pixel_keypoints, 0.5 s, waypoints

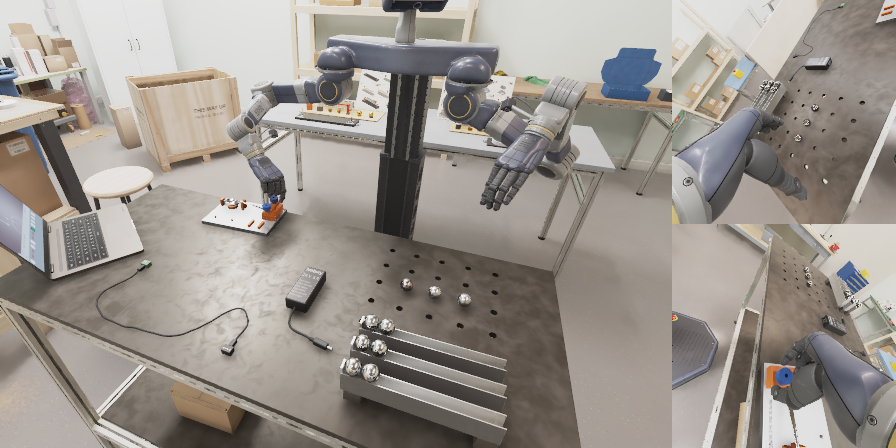R -198 -89 1178, 1 83 56, 74 37 -57, 20, tips 14 22 124, 16 72 126, 7 43 68, -10 41 59, -22 40 53. L 381 -70 831, 0 83 55, 80 -33 50, 96, tips 15 12 123, 21 -106 124, 4 -106 125, -13 -107 122, -28 -104 102. Base. Camera 645, 1 -83 -56

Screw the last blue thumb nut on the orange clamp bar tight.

R434407498431456495445460501t500499500i499499500m500501505r500498505l501499506 L678379500677443499648465501 B500500500
